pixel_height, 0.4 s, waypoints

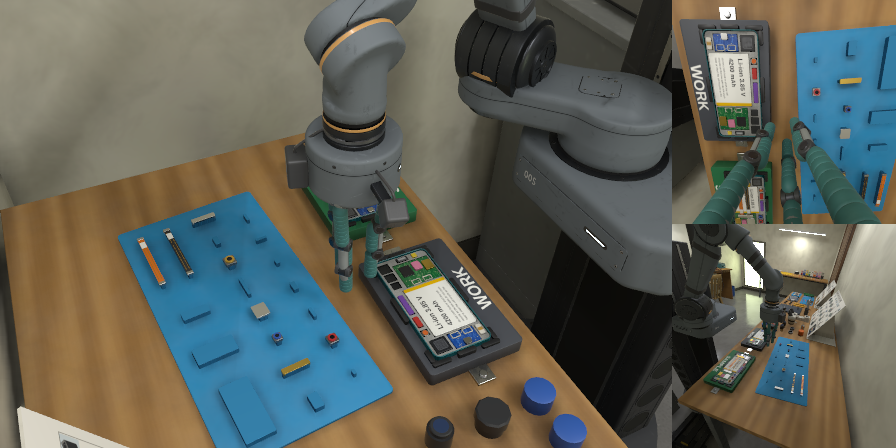R 20 592 570, 1 100 0, -38 0 -93, 28. Base. Camera 648, 0 67 74, 100 0 0

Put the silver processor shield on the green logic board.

R279289050500417501500 B500500500
